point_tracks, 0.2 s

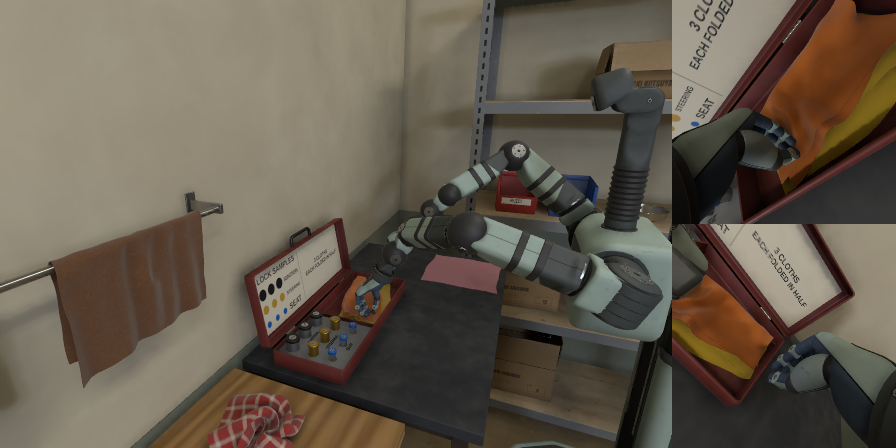R 192 114 1286, -4 95 32, -93 -15 34, 3, tips 12 32 105, 17 47 106, 4 47 105, -11 48 102. L 102 253 1156, 17 95 24, 94 -8 -33, 3, tips 13 -32 105, 18 -48 105, 3 -47 105, -10 -47 102. Base. Camera 616, -2 -95 -30
0: (397.3, 223.2, 1.247)
1: (397.5, 258.8, 1.282)
2: (390.7, 257.6, 1.289)
3: (0.012, 0.032, 0.105)
4: (0.017, 0.047, 0.106)
5: (0.004, 0.047, 0.105)
6: (-0.011, 0.048, 0.102)
10: (363.4, 271.6, 1.126)
11: (373.6, 309.5, 1.152)
12: (365.9, 309.6, 1.160)
13: (0.013, -0.032, 0.105)
14: (0.018, -0.048, 0.105)
15: (0.003, -0.047, 0.105)
16: (-0.010, -0.047, 0.102)
base: (0.000, 0.000, 0.000)

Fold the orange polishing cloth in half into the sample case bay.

0: (397.4, 223.2, 1.248)
1: (397.7, 258.8, 1.282)
2: (390.7, 257.5, 1.290)
3: (0.013, 0.030, 0.105)
4: (0.017, 0.048, 0.106)
5: (0.004, 0.048, 0.105)
10: (363.4, 271.5, 1.126)
11: (373.9, 309.3, 1.152)
12: (365.7, 309.4, 1.160)
13: (0.013, -0.030, 0.105)
14: (0.018, -0.049, 0.106)
15: (0.003, -0.050, 0.106)
16: (-0.010, -0.050, 0.102)
